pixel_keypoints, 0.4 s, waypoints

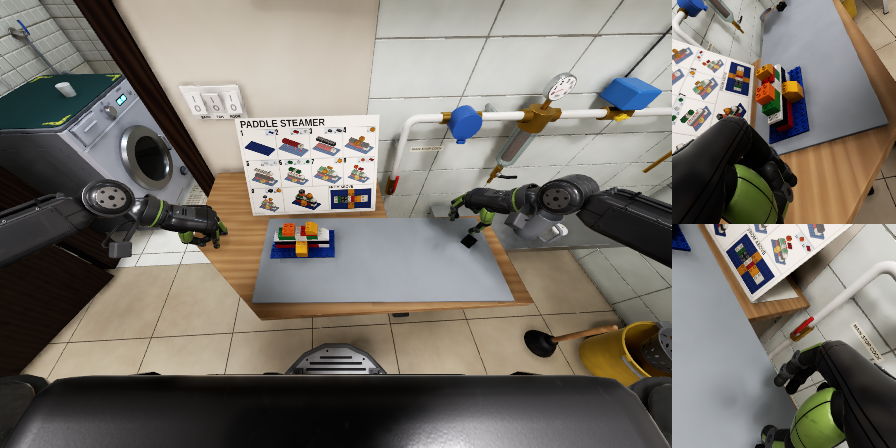R 349 -4 612, 0 58 81, -56 -68 48, 41, tips 15 19 124, 24 75 126, 6 75 125, -10 40 66, -22 39 60. L -308 52 573, -1 58 82, -94 28 -21, 0, tips 22 -44 80, 18 -48 125, 6 -44 75, -10 -40 66, -22 -39 59. Base. Head 0 54. Camera 608, 0 -59 -81

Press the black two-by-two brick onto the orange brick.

R663470572648521563629501558t500500500i500501500m500501500r500500500l500500500 L355486500375530500383527500t501500500i500499500m501501501r500500500l501501500
